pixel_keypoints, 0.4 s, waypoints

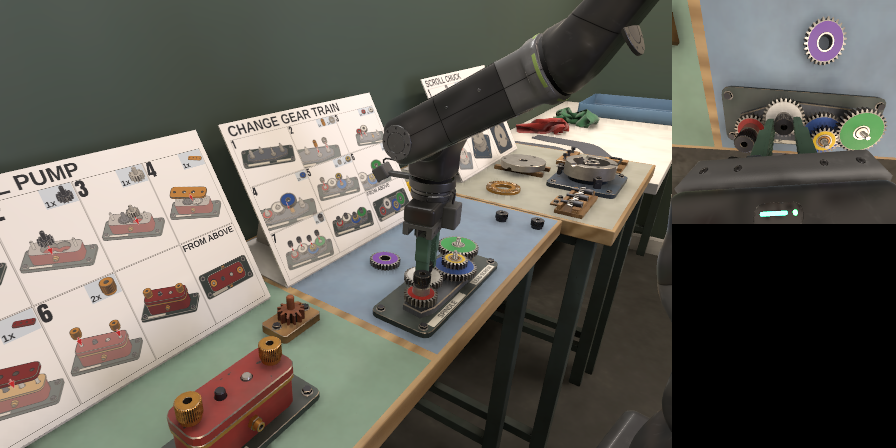R 148 66 766, 1 91 42, 49 -37 79, 26. Camera 442, -1 -91 -42

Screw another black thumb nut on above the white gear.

R594458499581572491594547507
